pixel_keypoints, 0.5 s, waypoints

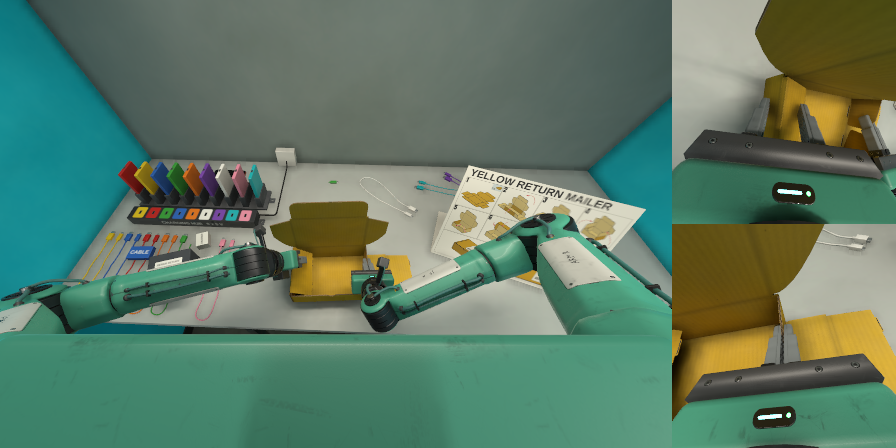R 96 121 749, -2 -38 92, 100 -2 2, 2. L -121 115 737, 33 12 94, 93 -23 -30, 40. Base. Head 0 55. Camera 733, 0 -57 -82

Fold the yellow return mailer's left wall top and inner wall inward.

R536593508528557506532557506 L455573517470560536454561513 B500500500
